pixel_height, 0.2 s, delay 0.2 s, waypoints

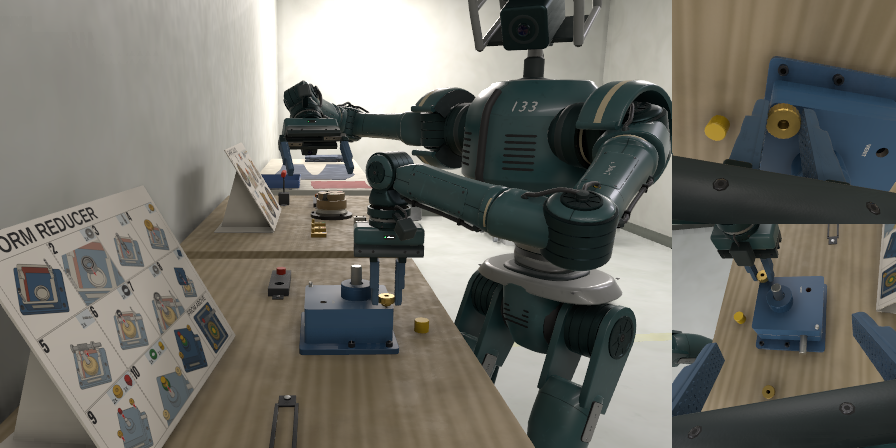R -30 112 1126, 22 65 -73, -96 0 -29, 110. L 86 303 907, 0 100 0, -100 0 2, 27. Base. Camera 392, 0 20 98, 100 -1 0

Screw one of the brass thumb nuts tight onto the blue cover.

L385296088500563500473 B500500500
